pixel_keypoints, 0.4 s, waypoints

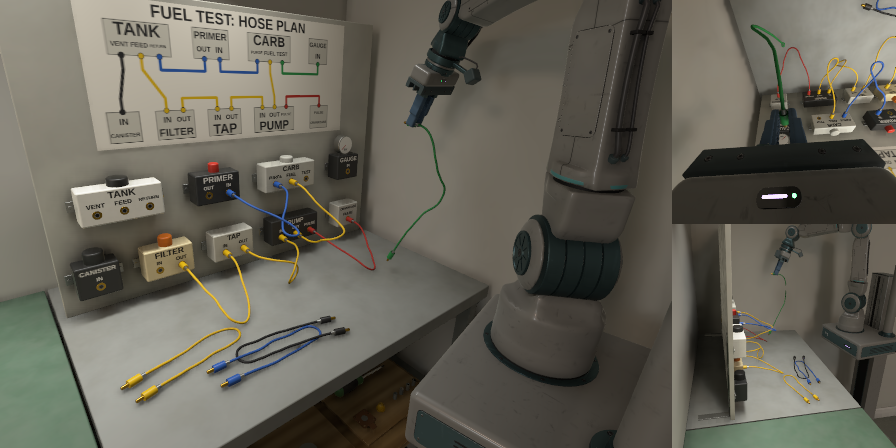R 181 -237 908, -29 74 61, -76 21 -62, 12. Camera 509, 4 -93 -37

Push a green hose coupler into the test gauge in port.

R600268500580344496575345504
